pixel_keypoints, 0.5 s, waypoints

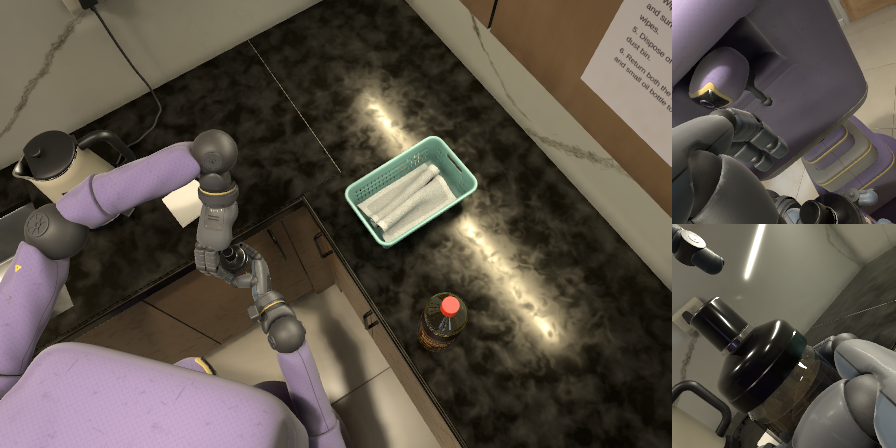R -227 77 1068, -93 -27 25, 34 -88 33, 19, tips 16 17 105, 26 51 104, 7 51 105. L -211 39 949, 9 37 92, 19 -92 35, 83, tips 17 11 104, 26 -92 107, 7 -92 107. Camera 1108, -8 -38 -92

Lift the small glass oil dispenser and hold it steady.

R442579499387561502392546497t501520497i500483492m500493498 L366498512398499509378569514t500496501i500506500m500506500
